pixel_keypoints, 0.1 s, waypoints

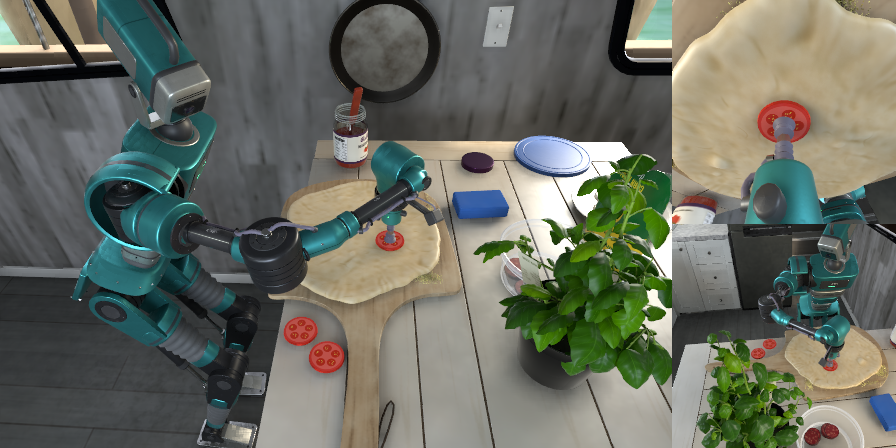R 111 33 950, 3 77 64, -44 59 -68, 40. Camera 663, -3 -76 -64

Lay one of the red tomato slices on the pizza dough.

R555441477558499480547527479
